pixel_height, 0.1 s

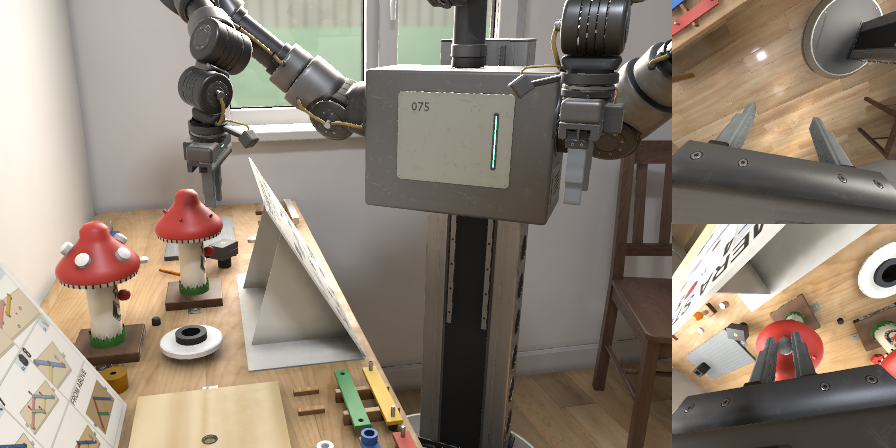R -235 299 1138, -4 98 20, -17 19 -97, 20. L 320 204 808, 0 100 0, 46 0 89, 72. Camera 518, 0 30 95, 100 1 0

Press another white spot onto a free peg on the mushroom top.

R215200212500500500480 L576187314
